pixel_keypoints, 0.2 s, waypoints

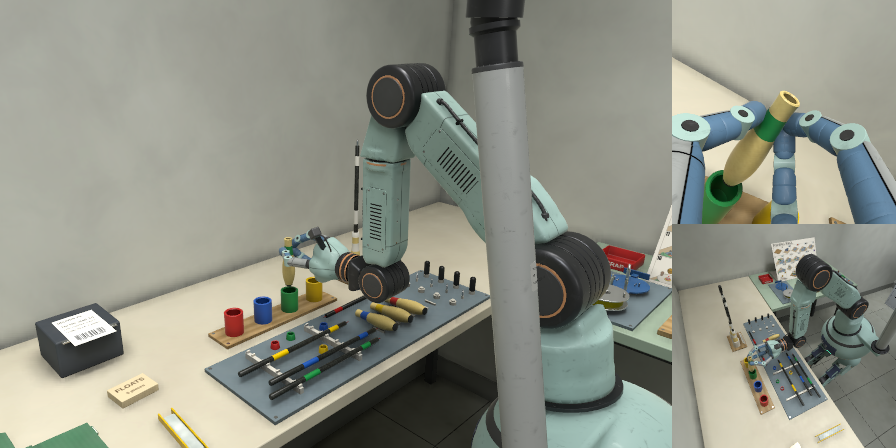R -93 53 1233, -74 -21 64, 67 -28 68, 10, tips 0 -24 147, 5 4 146, -7 5 145. Base. Camera 603, 1 -94 -33

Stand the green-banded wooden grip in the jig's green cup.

R497567505454549508461545503t500516493i491488492m509491494 B500500500
